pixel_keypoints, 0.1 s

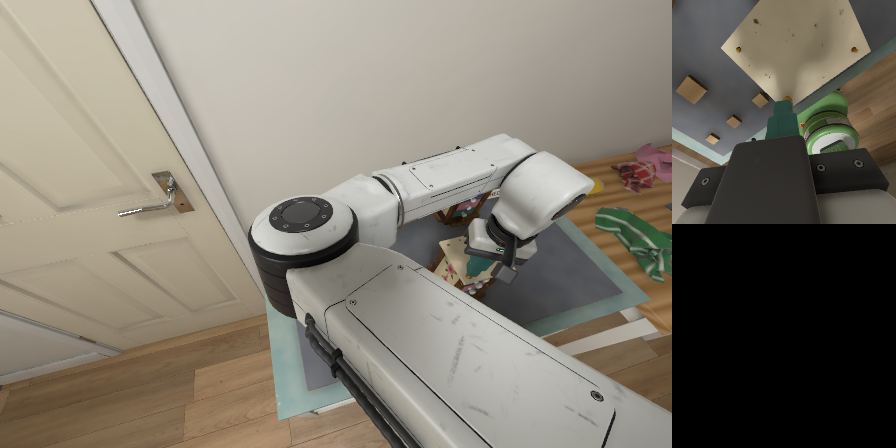R 279 89 529, -1 60 80, 97 21 -15, 0. Base. Camera 679, 0 -60 -80

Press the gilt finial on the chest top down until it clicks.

R662520524626566521640570519 B500500500
